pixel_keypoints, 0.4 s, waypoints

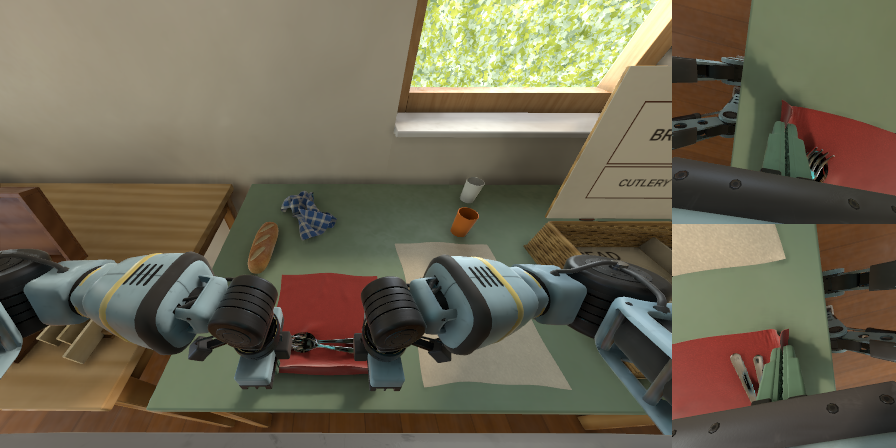R 76 278 433, 1 77 64, -1 64 -77, 2. L -122 275 434, 0 77 64, -1 -64 77, 2. Base. Head 0 45. Camera 531, 0 -71 -70

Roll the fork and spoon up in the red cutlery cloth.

R544631551537685504539698511 L427628552438683503436695510 E500501
